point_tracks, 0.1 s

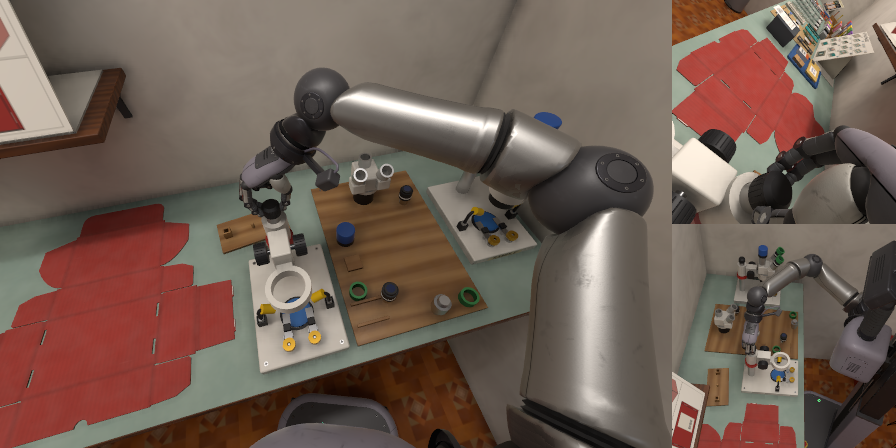R -108 -28 474, 2 58 81, -100 9 -4, 23, tips 11 22 104, 20 57 105, 5 57 105, -8 34 54. Base. Camera 589, 0 -59 -81
0: (252.2, 149.0, 0.376)
1: (283.2, 205.0, 0.475)
2: (257.5, 207.1, 0.473)
3: (0.011, 0.022, 0.104)
4: (0.020, 0.057, 0.105)
5: (0.005, 0.057, 0.105)
6: (-0.008, 0.034, 0.054)
base: (0.000, 0.000, 0.000)

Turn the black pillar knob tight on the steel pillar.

0: (252.8, 148.4, 0.376)
1: (277.1, 208.9, 0.469)
2: (263.3, 203.2, 0.477)
3: (0.014, 0.038, 0.100)
4: (0.018, 0.047, 0.102)
5: (0.005, 0.048, 0.102)
6: (-0.008, 0.034, 0.052)
